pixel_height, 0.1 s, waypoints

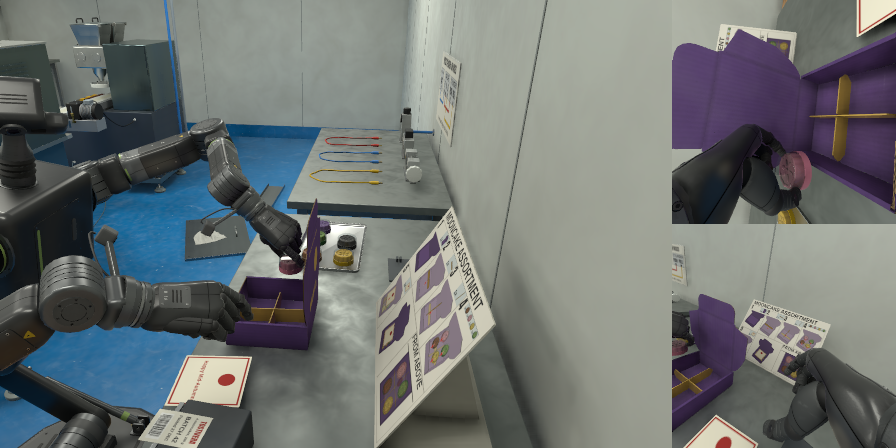R -169 444 595, 22 85 47, 94 -31 11, 48, tips 15 4 125, 15 90 126, 6 44 74, -10 41 66, -21 39 60. L -98 542 976, 32 87 39, -75 -2 66, 32, tips 15 -14 124, 15 -78 125, 6 -45 64, -10 -42 57, -22 -41 52. Base. Camera 656, 1 42 91, 100 -2 0

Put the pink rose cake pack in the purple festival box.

R219322212500500499501t500500500m501500500r500500500l500500498 L292270106496505501486t500494499i501507499m500500500r500500500l500500500 B500500500
